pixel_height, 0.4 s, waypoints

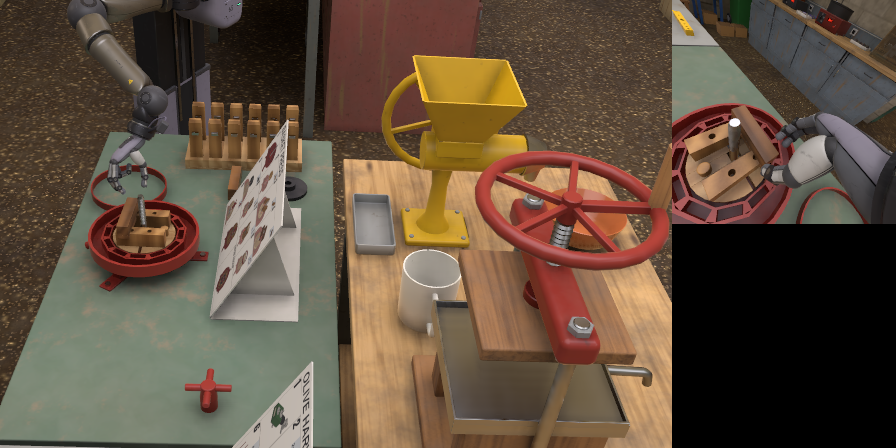R -403 1065 1511, 26 90 -34, -91 12 -40, 37, tips 13 15 104, 20 64 105, 5 64 105, -8 34 55. Base. Camera 1225, 4 60 80, 100 -6 0

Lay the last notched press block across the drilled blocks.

R143170168502393507501t500500500m500501500r500500500 B500500500
